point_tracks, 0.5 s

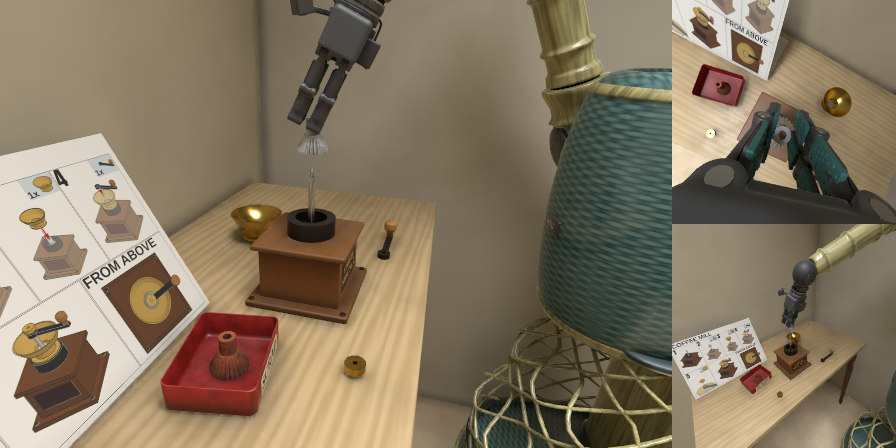R -39 -163 611, -45 81 37, 6 -39 92, 21. Camera 388, 3 -92 -39
0: (345.7, 33.3, 0.566)
1: (306.8, 114.9, 0.592)
2: (310.1, 110.9, 0.630)

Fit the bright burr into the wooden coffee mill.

0: (344.7, 45.0, 0.570)
1: (306.2, 124.9, 0.599)
2: (308.5, 121.5, 0.628)
